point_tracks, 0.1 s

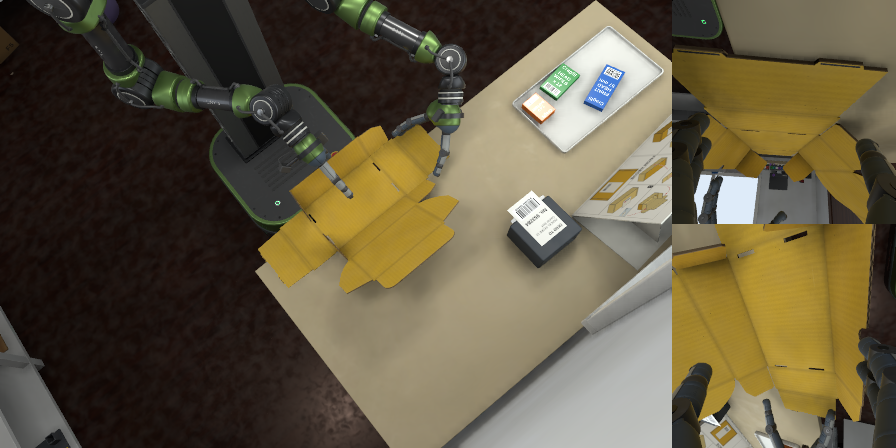R -3 -118 1518, 50 45 74, -41 -63 66, 126, tips 0 -75 145, 12 74 147, -12 73 146. L 207 -185 1597, -48 68 55, 62 71 -34, 126, tips 0 75 145, 12 -74 147, -12 -74 147. Base. Camera 2334, -14 -31 -94
0: (307.1, 146.5, 1.430)
1: (346.7, 191.7, 1.470)
2: (321.8, 156.5, 1.566)
3: (0.000, -0.075, 0.145)
4: (0.012, 0.074, 0.147)
5: (-0.012, 0.073, 0.146)
10: (444.8, 112.8, 1.531)
11: (436.6, 169.5, 1.572)
12: (398.4, 130.5, 1.621)
13: (0.000, 0.075, 0.145)
14: (0.012, -0.074, 0.147)
15: (-0.012, -0.074, 0.147)
base: (0.000, 0.000, 0.000)

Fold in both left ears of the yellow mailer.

0: (307.3, 146.6, 1.429)
1: (346.7, 191.7, 1.471)
2: (321.7, 156.3, 1.566)
5: (-0.012, 0.073, 0.147)
15: (-0.012, -0.073, 0.147)
